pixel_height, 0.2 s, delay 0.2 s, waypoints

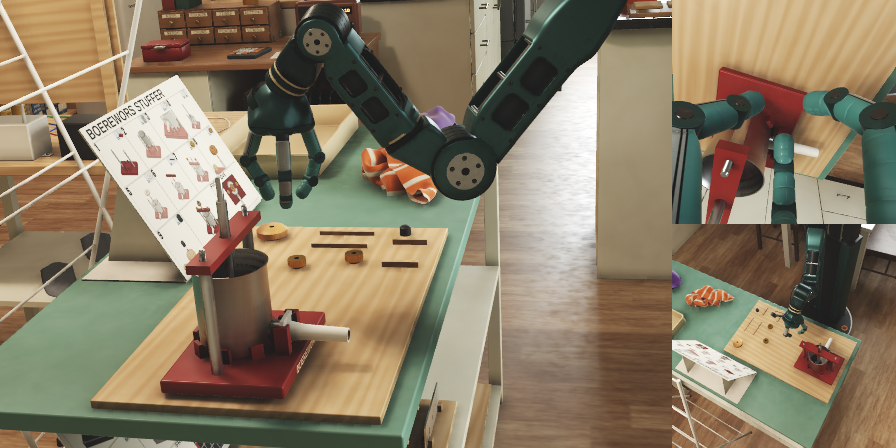R -106 433 1348, -4 100 0, 90 3 -43, 37, tips 0 -27 152, 23 13 151, -23 14 151. Base. Camera 629, -3 34 94, 100 8 0

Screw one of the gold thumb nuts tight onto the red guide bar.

R302200168500507499505t500497501i503501501m498501501 B500500500
